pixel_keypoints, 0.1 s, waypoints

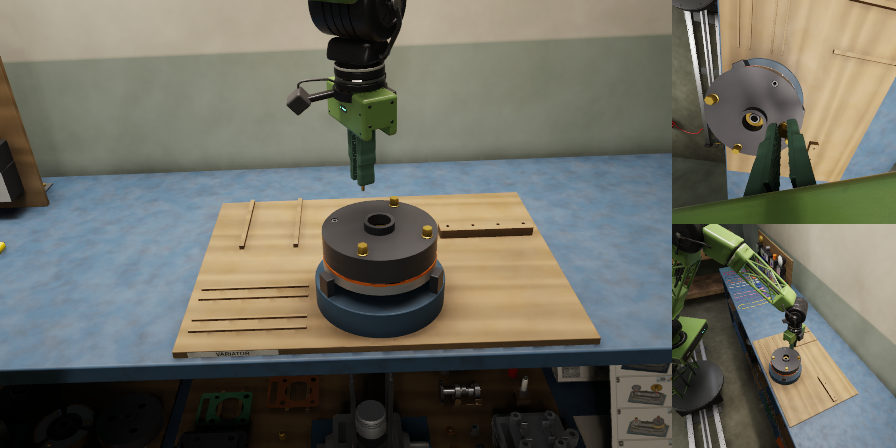R 37 -56 805, 5 86 52, -41 -45 79, 11. Base. Camera 538, -4 -86 -51

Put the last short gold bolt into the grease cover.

R494343488503471495494463483 B500500500
